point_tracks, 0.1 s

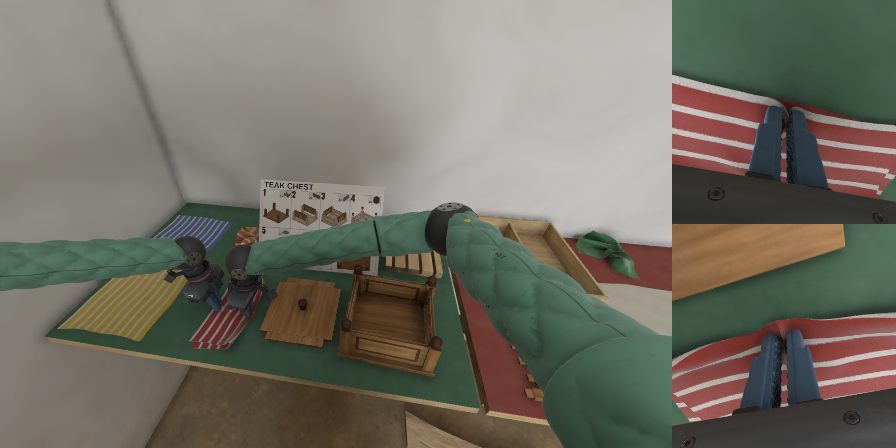R -262 256 835, -14 77 62, -21 59 -78, 7. L -358 243 851, 13 81 57, 21 -59 78, 6. Camera 723, 0 -80 -60
0: (244.3, 283.5, 0.761)
1: (248.7, 305.7, 0.846)
2: (244.6, 313.2, 0.825)
10: (200.4, 275.6, 0.782)
11: (218.8, 300.0, 0.861)
12: (214.1, 307.1, 0.841)

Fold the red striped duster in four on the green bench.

0: (244.5, 283.9, 0.762)
1: (248.7, 306.3, 0.846)
2: (244.8, 313.3, 0.826)
10: (200.4, 276.1, 0.783)
11: (218.6, 300.8, 0.861)
12: (214.3, 307.3, 0.842)
